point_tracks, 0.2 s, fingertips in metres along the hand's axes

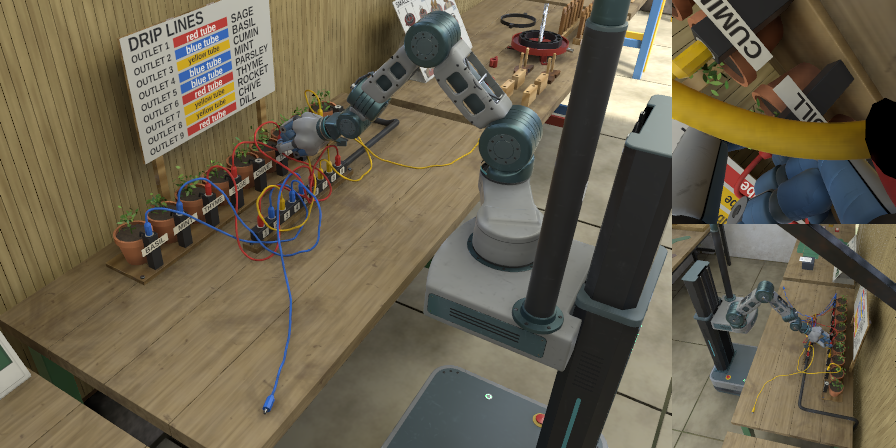R -147 -216 1690, -74 12 67, -50 56 -66, 5, tips 0 -25 158, -17 0 123, 0 -1 147, 23 0 94. Base. Camera 916, -1 -82 -58
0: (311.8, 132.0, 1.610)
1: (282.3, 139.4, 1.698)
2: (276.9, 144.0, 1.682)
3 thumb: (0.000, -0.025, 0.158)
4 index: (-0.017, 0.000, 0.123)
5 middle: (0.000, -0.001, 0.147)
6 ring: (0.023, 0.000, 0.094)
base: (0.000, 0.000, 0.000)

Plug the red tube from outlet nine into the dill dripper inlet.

0: (312.0, 131.7, 1.610)
1: (282.0, 139.6, 1.697)
2: (277.7, 143.2, 1.684)
3 thumb: (0.000, -0.032, 0.156)
4 index: (-0.024, 0.000, 0.113)
5 middle: (0.000, -0.011, 0.139)
6 ring: (0.024, 0.000, 0.098)
